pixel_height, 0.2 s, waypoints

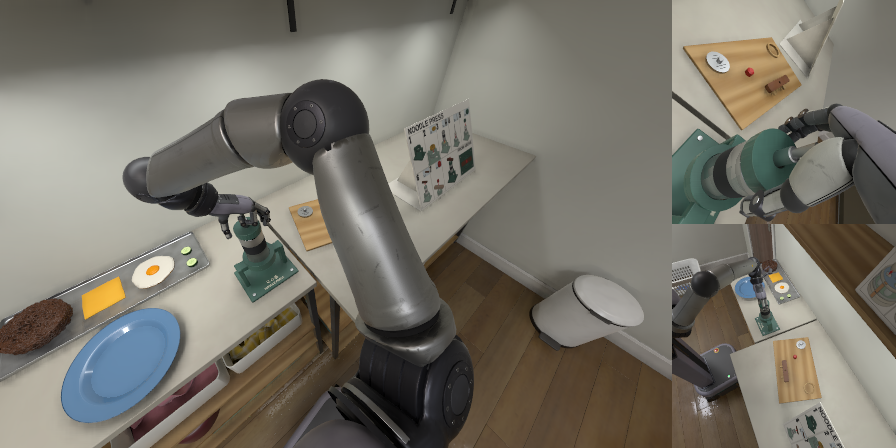R -206 383 346, 0 100 0, 84 0 54, 69, tips 12 -2 104, 20 79 106, 5 80 105, -8 35 50. Base. Head -49 47. Camera 585, 0 73 68, 100 0 0

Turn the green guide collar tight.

R246226203500471500501t500500500i500501500m500500500r500499504 B500500500
